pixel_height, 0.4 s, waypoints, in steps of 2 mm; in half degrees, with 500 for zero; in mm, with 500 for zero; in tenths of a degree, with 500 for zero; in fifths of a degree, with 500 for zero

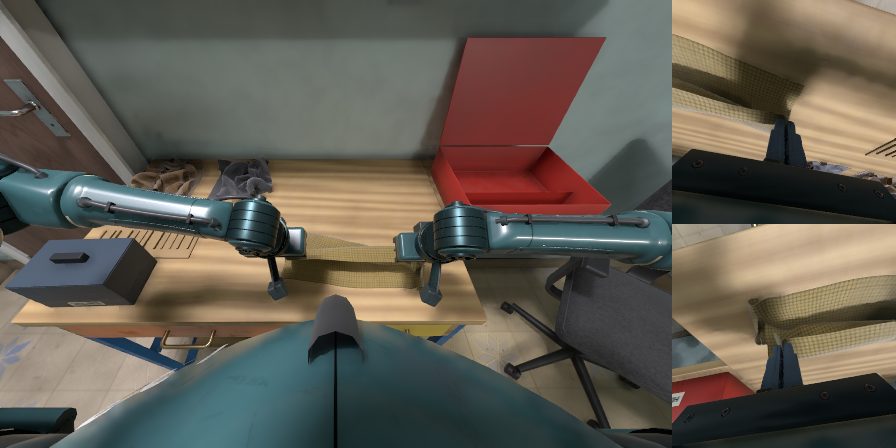R 163 436 290, -1 91 42, -100 0 -2, 2. L -111 433 298, 0 90 43, -100 0 -1, 2. Base. Head 0 49. Camera 1288, 0 75 66, 100 0 0

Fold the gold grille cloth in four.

R410254428500501500499 L284250428500501501498 B500500500 E504497
